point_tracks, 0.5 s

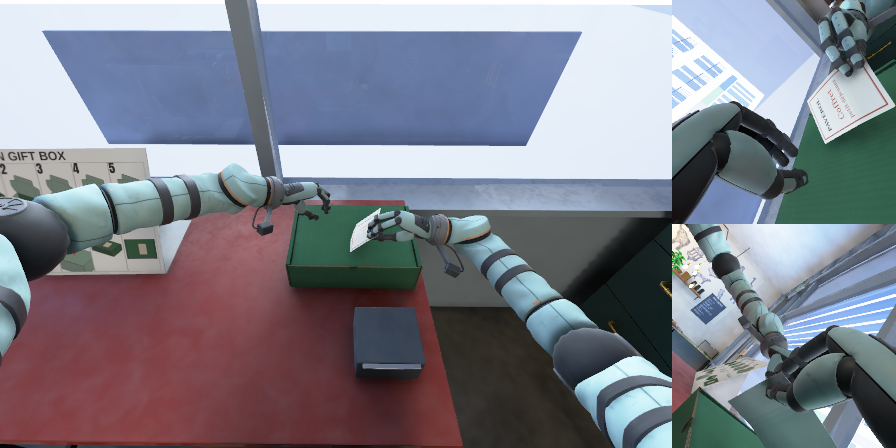R 78 24 622, -86 31 40, -50 -65 -57, 0, tips 13 37 104, 18 44 105, 3 44 105. L -36 -26 672, 38 51 77, -79 62 -2, 14, tips 13 -26 105, 18 -52 105, 4 -52 106. Base. Head 0 39. Camera 1408, 0 -71 -70
0: (429.1, 215.6, 0.574)
1: (374.3, 237.3, 0.628)
2: (370.2, 231.3, 0.616)
3: (0.013, 0.037, 0.104)
4: (0.018, 0.044, 0.105)
5: (0.003, 0.044, 0.105)
10: (293.3, 178.1, 0.579)
11: (313.2, 216.1, 0.672)
12: (325.0, 206.8, 0.672)
13: (0.013, -0.026, 0.105)
14: (0.018, -0.052, 0.105)
15: (0.004, -0.052, 0.106)
base: (0.000, 0.000, 0.000)
head: (-0.001, 0.681)

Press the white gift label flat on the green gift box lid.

0: (422.2, 209.1, 0.599)
1: (370.9, 231.1, 0.656)
2: (366.6, 225.2, 0.644)
3: (0.015, 0.051, 0.097)
4: (0.017, 0.033, 0.100)
5: (0.004, 0.038, 0.101)
10: (303.1, 179.4, 0.588)
11: (319.1, 217.9, 0.680)
12: (331.1, 209.4, 0.682)
13: (0.013, -0.026, 0.104)
head: (0.000, 0.680)
